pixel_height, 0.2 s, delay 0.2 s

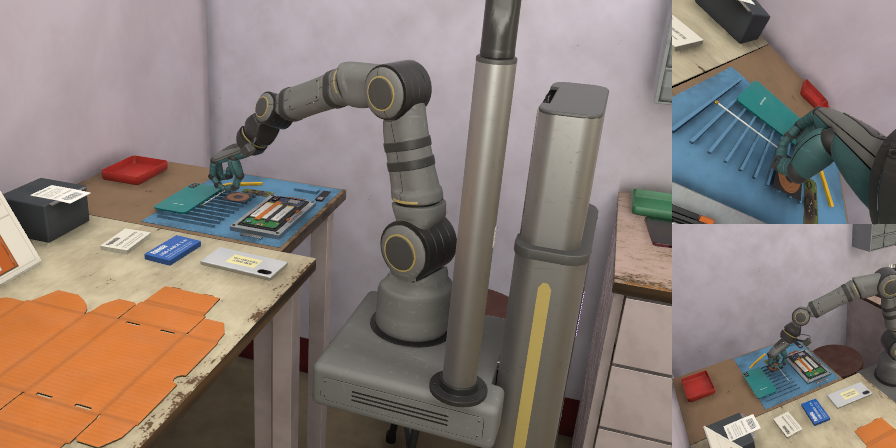R -211 546 1446, -4 100 -1, -88 -3 48, 0, tips 14 34 91, 16 44 92, 6 37 53. Base. Camera 581, 1 39 92, 100 -3 0

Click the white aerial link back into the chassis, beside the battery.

R265193038500499500500t501505497i501495497m500500500 B500500500
